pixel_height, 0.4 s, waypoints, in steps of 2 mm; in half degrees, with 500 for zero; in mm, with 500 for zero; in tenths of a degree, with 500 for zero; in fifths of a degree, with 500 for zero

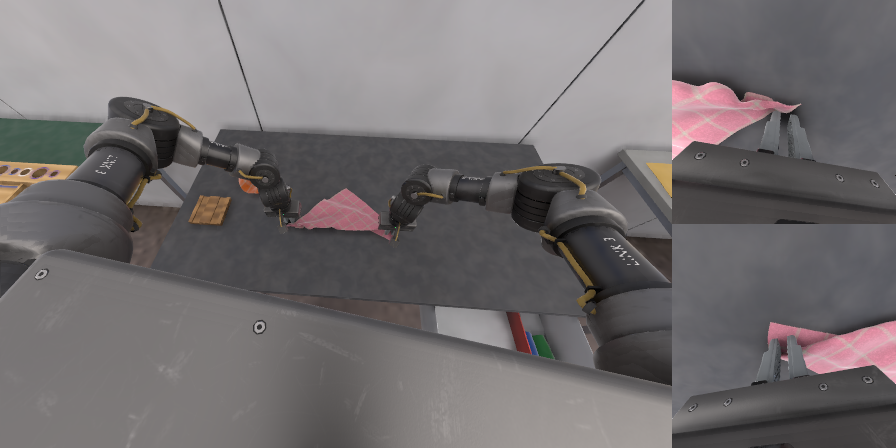R 193 707 377, 0 99 15, -100 -1 7, 11. L -172 707 427, 1 99 16, -100 0 6, 12. Base. Head 12 60. Camera 1522, 0 87 50, 100 0 0

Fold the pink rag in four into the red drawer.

R390235406496489499500 L287223406496500500499 B500500501
